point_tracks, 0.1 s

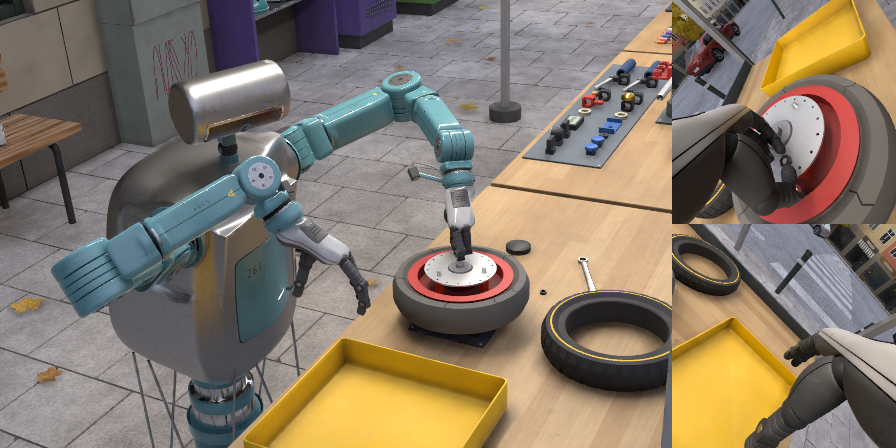R -9 115 1485, 8 89 44, 89 14 -43, 96, tips 15 -12 123, 21 106 124, 4 106 125. L 245 64 1879, 7 90 44, -8 -43 90, 9, tips 17 -30 106, 18 -65 108, 6 -44 74. Base. Camera 1020, -8 -90 -44
0: (322.9, 228.4, 1.432)
1: (297.3, 289.7, 1.510)
2: (362.3, 302.3, 1.459)
3: (0.015, -0.012, 0.123)
4: (0.021, 0.106, 0.124)
5: (0.004, 0.106, 0.125)
10: (456.2, 200.9, 1.826)
11: (455.7, 251.8, 1.892)
12: (458.6, 258.5, 1.866)
13: (0.017, -0.030, 0.106)
14: (0.018, -0.065, 0.108)
15: (0.006, -0.044, 0.074)
base: (0.000, 0.000, 0.000)

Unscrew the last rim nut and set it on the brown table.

0: (322.7, 228.6, 1.431)
1: (297.2, 289.9, 1.509)
2: (362.1, 302.5, 1.459)
10: (455.6, 201.4, 1.825)
11: (458.8, 252.0, 1.890)
12: (455.4, 258.9, 1.866)
14: (0.018, -0.064, 0.108)
